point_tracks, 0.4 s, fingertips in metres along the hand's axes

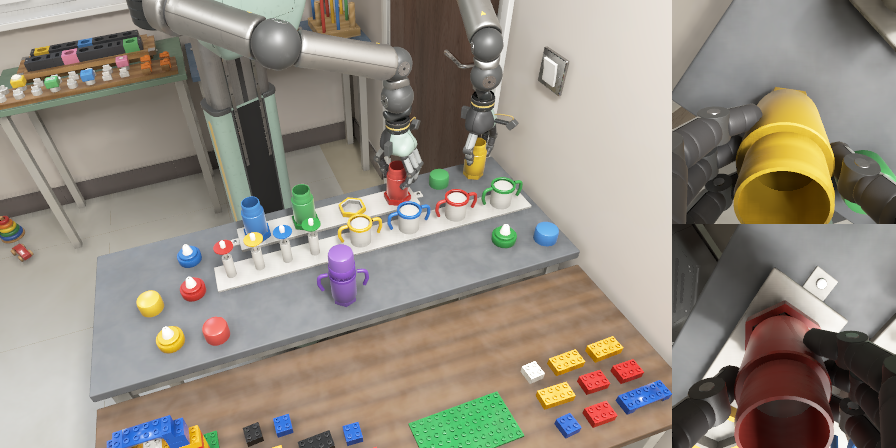R 164 -125 1368, 9 74 67, 83 31 -46, 48, tips 0 -34 144, 23 21 145, 0 31 147, -23 25 146. L 387 -195 1433, 7 73 68, -60 57 -56, 49, tips 0 35 144, 23 -23 145, 0 -32 147, -23 -22 145. Base. Camera 933, -7 -73 -68
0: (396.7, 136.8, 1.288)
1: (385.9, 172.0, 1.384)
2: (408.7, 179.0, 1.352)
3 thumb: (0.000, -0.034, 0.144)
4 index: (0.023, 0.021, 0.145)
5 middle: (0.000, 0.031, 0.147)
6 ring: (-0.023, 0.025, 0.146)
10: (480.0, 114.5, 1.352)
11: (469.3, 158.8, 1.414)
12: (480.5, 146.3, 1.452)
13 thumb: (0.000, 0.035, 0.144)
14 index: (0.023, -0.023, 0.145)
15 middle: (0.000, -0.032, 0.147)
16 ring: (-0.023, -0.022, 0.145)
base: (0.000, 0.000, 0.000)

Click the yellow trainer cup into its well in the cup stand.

0: (397.0, 136.2, 1.287)
1: (386.7, 171.6, 1.382)
2: (408.2, 178.2, 1.352)
3 thumb: (0.000, -0.035, 0.144)
10: (480.0, 114.5, 1.352)
11: (470.6, 157.4, 1.418)
12: (479.4, 147.6, 1.448)
13 thumb: (0.000, -0.011, 0.122)
14 index: (0.023, 0.001, 0.137)
15 middle: (0.000, 0.002, 0.136)
16 ring: (-0.023, 0.002, 0.136)
